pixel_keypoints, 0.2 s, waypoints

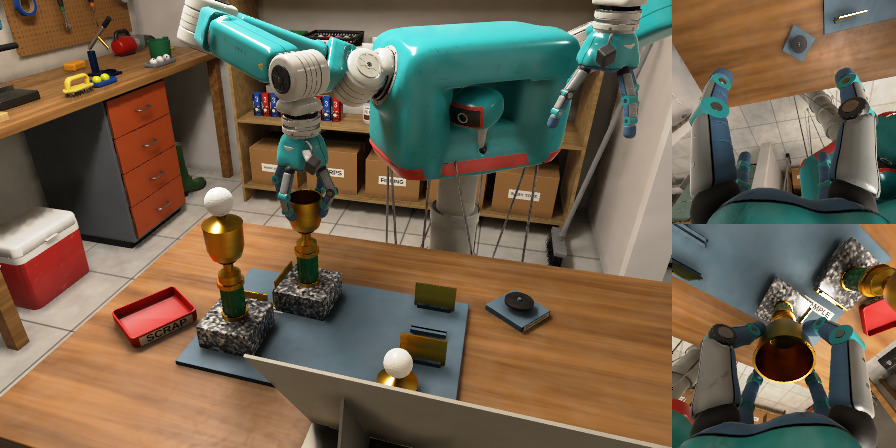R -53 -31 842, 1 88 48, -85 -25 47, 57, tips 0 -35 123, 35 0 123, 0 35 123, -35 0 123. L 403 -168 784, 2 88 48, -96 15 -23, 126, tips 0 73 123, 73 0 123, 0 -73 123, -73 0 123. Camera 586, -2 -88 -48

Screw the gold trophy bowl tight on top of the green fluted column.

R465368501492474513445467489t500497500i503500500m500503500r497500500 L774218500715346500793332500
